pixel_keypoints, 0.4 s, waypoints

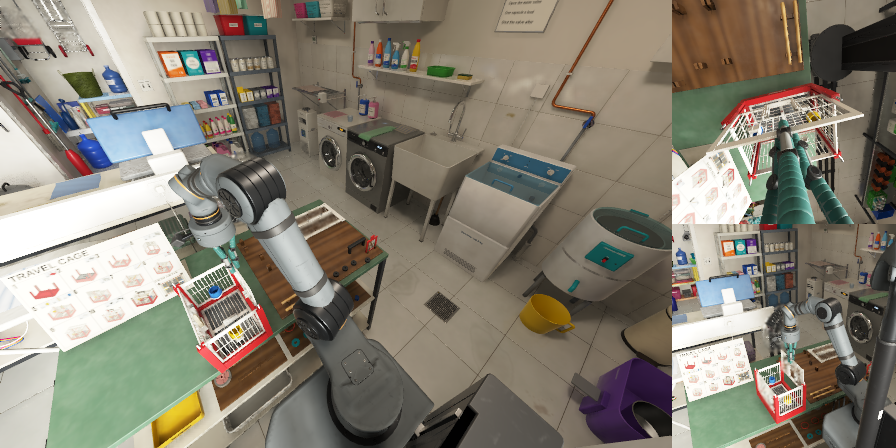R -328 135 711, 1 76 65, 95 20 -25, 9. Base. Camera 847, 0 -75 -66

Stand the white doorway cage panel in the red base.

R392548575401581566405584570 B500500500
